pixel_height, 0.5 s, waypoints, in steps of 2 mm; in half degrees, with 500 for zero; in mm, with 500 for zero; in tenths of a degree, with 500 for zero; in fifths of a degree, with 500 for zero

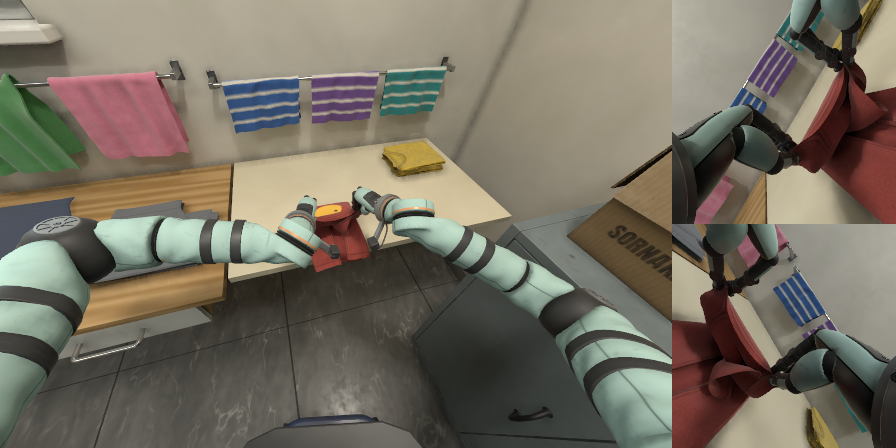R 62 420 434, -14 87 47, -55 -46 69, 0, tips 13 31 105, 18 43 106, 2 37 105. L -68 420 399, -14 87 47, -11 46 -88, 0, tips 13 -29 104, 18 -42 105, 6 -41 105. Base. Head -3 34. Camera 1270, 1 74 67, 100 -1 0

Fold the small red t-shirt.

R360224407516500504500t502522490i498484492m502494496 L312234407515500505499t501480492i498515493m499507496 B500500500
